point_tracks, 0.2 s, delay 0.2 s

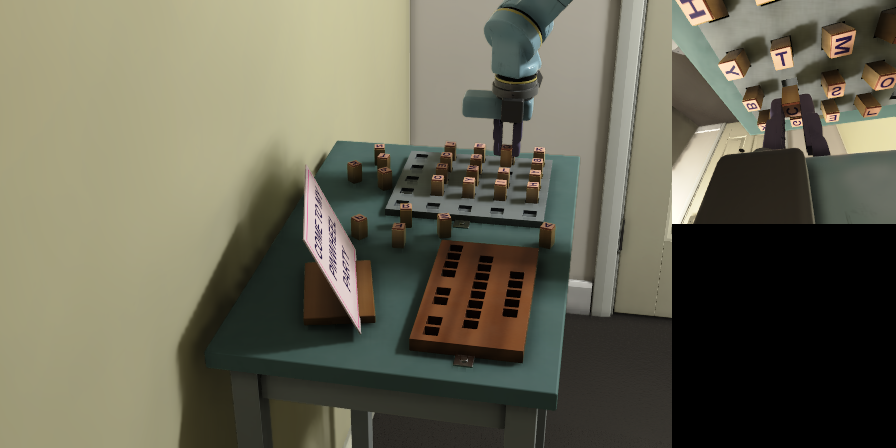R 276 -120 1577, 3 89 46, -97 -9 23, 16. Camera 1516, -4 -88 -47
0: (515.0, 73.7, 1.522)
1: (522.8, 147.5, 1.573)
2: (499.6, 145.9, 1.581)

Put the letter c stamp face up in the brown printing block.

0: (507.3, 70.7, 1.470)
1: (512.4, 146.9, 1.523)
2: (494.9, 145.7, 1.529)
